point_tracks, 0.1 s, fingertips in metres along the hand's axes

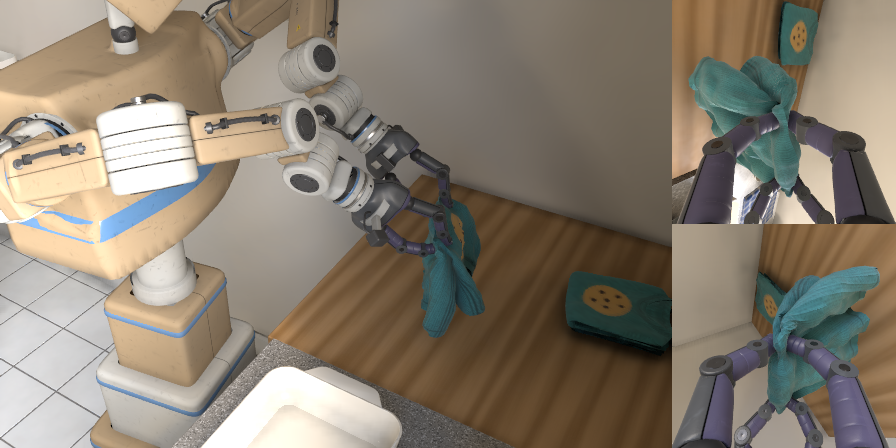R 152 28 991, 79 47 40, -62 57 54, 2, tips 0 -11 146, 0 7 146. L 172 -32 1075, 73 67 14, 62 -57 -54, 0, tips 0 7 144, 0 -10 144. Base. Camera 1720, 0 -81 -58
0: (375.4, 203.4, 0.943)
1: (442.3, 237.8, 0.985)
2: (432.0, 246.0, 0.997)
3 thumb: (0.000, -0.011, 0.146)
4 index: (0.000, 0.007, 0.146)
10: (387.9, 152.2, 1.059)
11: (446.0, 199.5, 1.070)
12: (437.1, 206.8, 1.081)
13 thumb: (0.000, 0.007, 0.144)
14 index: (0.000, -0.010, 0.144)
base: (0.000, 0.000, 0.000)

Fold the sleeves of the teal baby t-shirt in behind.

0: (374.0, 209.4, 0.936)
1: (444.6, 243.4, 0.970)
2: (435.7, 251.2, 0.982)
3 thumb: (0.000, 0.023, 0.124)
4 index: (0.000, -0.037, 0.110)
10: (391.3, 157.3, 1.052)
11: (452.0, 203.5, 1.053)
12: (443.7, 211.1, 1.065)
13 thumb: (0.000, -0.022, 0.124)
14 index: (0.000, 0.029, 0.115)
